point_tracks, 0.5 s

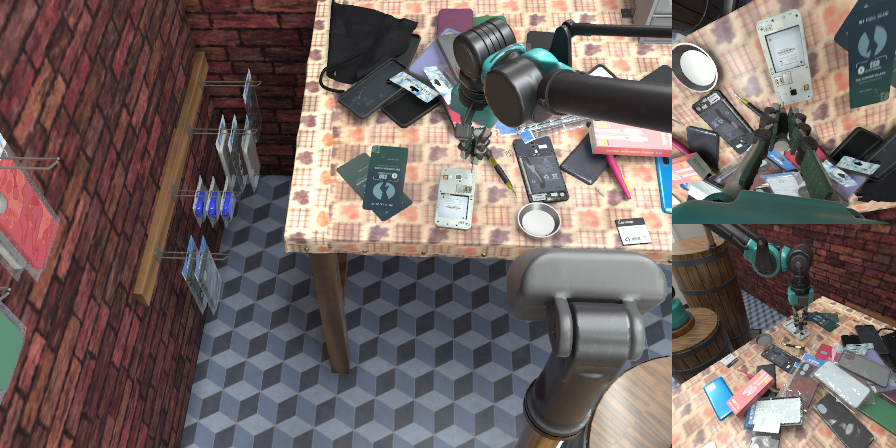R 251 -133 1318, 9 54 84, -79 -47 39, 13. Camera 1116, -7 -55 -83
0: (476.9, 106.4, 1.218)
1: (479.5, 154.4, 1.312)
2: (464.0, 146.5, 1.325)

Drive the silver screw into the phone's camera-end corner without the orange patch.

0: (473.9, 102.3, 1.225)
1: (468.4, 151.8, 1.319)
2: (470.3, 143.5, 1.329)
